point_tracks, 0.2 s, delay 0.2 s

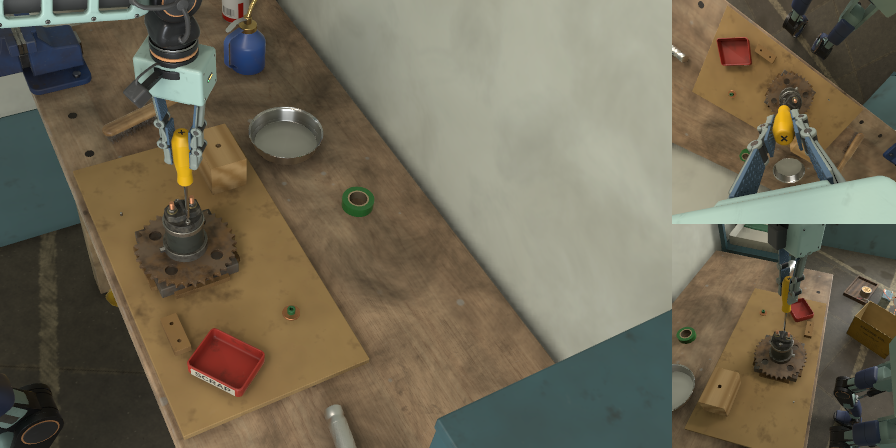R -228 -108 1170, -9 65 75, -97 -23 9, 26. Camera 1125, 8 -65 -76
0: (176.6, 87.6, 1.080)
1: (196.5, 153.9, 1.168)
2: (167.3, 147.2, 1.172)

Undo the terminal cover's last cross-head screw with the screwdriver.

0: (176.9, 92.3, 1.086)
1: (188.8, 154.3, 1.178)
2: (175.2, 154.9, 1.175)
